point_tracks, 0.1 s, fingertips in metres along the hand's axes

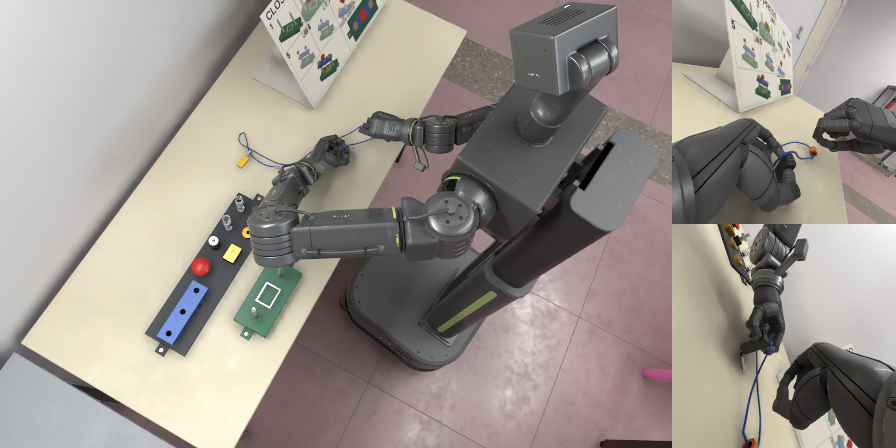R 82 -230 1411, -37 -14 92, -91 -16 -39, 0, tips 15 35 90, 16 44 91, 6 37 57, -8 34 51, -18 34 46. L 29 -183 1411, 86 -2 51, 24 90 -37, 7, tips 15 -25 91, 15 -51 93, 5 -38 52, -9 -36 47, -18 -35 43. Base. Camera 1292, 8 -35 -94
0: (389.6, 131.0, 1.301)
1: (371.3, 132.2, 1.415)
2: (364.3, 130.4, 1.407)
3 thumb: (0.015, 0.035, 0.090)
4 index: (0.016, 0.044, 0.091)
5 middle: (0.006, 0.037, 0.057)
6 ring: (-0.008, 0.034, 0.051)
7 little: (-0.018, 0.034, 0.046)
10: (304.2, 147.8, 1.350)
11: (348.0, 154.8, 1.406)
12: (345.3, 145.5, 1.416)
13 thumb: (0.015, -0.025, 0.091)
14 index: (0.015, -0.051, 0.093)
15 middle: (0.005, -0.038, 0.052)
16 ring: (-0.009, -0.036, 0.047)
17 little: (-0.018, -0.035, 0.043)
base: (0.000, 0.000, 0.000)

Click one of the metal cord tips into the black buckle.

0: (385.8, 120.9, 1.302)
1: (373.1, 133.3, 1.420)
2: (365.9, 130.4, 1.415)
3 thumb: (0.015, 0.036, 0.089)
4 index: (0.016, 0.044, 0.090)
6 ring: (-0.008, 0.034, 0.050)
10: (304.3, 147.6, 1.350)
11: (347.7, 153.4, 1.408)
12: (345.7, 146.6, 1.415)
13 thumb: (0.015, -0.035, 0.087)
14 index: (0.016, -0.041, 0.087)
16 ring: (-0.009, -0.036, 0.046)
